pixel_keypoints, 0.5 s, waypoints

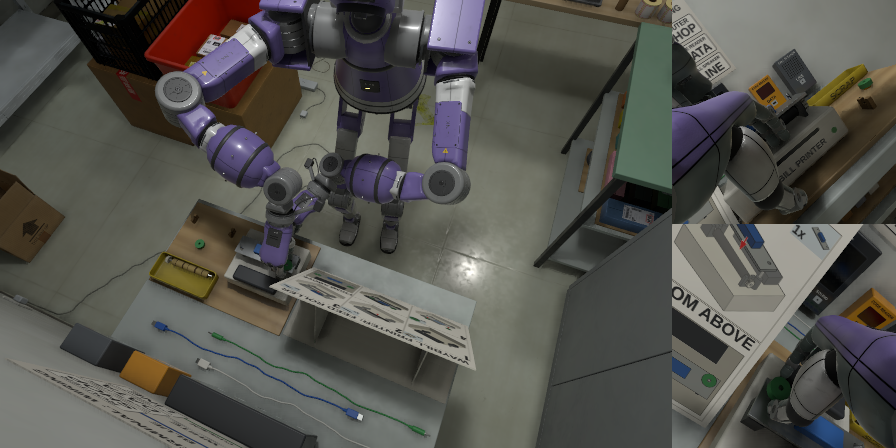R -121 99 1054, 7 45 89, -34 85 -40, 17, tips 14 24 124, 15 69 125, 7 43 68, -10 42 60. L -136 27 1156, -31 74 61, 62 -33 71, 60, tips 15 -10 124, 24 -85 125, 7 -85 125, -10 -40 66. Base. Camera 1086, -6 -45 -89

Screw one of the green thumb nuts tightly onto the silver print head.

R441529501453551500448567503t501504500i500497500m499500506r500498506 L460462500458507498439521503t500500500i500500500m499502500r500500500
